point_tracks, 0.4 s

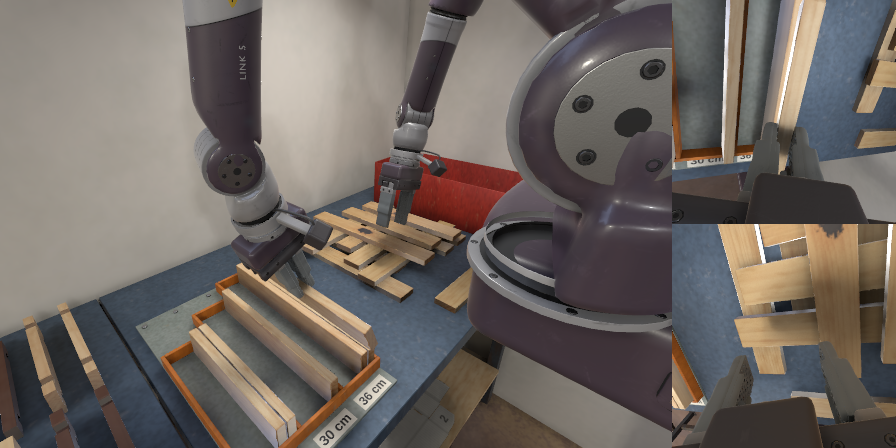R 125 -10 759, -16 95 26, 67 -8 73, 61. L -55 88 513, 27 71 65, 65 -63 42, 13. Base. Camera 456, -2 -90 -44
0: (402.8, 164.8, 0.728)
1: (380.8, 220.0, 0.730)
2: (401.1, 217.3, 0.789)
10: (266.5, 225.4, 0.435)
11: (305.9, 274.0, 0.520)
12: (290.5, 289.6, 0.506)
base: (0.000, 0.000, 0.000)

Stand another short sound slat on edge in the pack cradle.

0: (381.7, 171.6, 0.788)
1: (368.6, 223.8, 0.815)
2: (388.7, 213.5, 0.867)
10: (200.0, 248.4, 0.405)
11: (228.4, 318.2, 0.469)
12: (214.9, 326.5, 0.457)
